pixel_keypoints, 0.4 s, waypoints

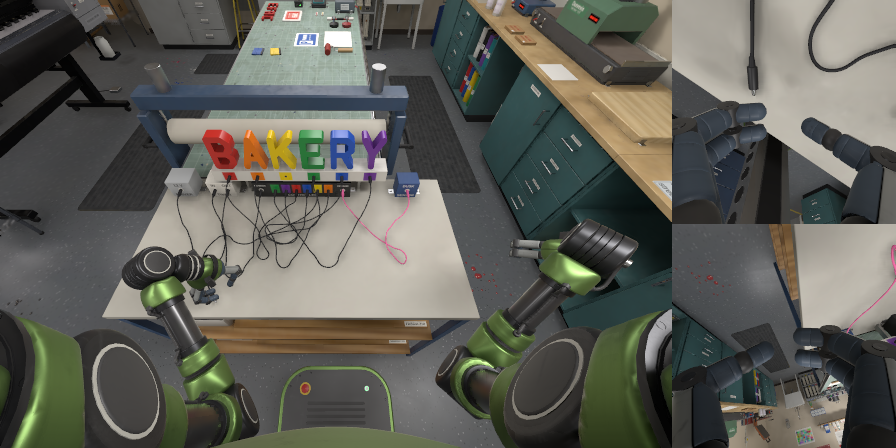R 485 73 662, -11 9 99, -98 -20 -10, 18, tips 0 -18 130, 12 17 130, -12 17 130. L -324 190 732, 4 60 80, 79 -51 35, 32, tips 0 25 130, 12 -24 131, -12 -24 131. Base. Head 0 55. Camera 760, 0 -57 -82

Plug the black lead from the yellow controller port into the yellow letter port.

R731542500691543501676538500t500500500i500501500m500501500 L369569500396589500379605500t500500500i500500500m500500500 B500561500
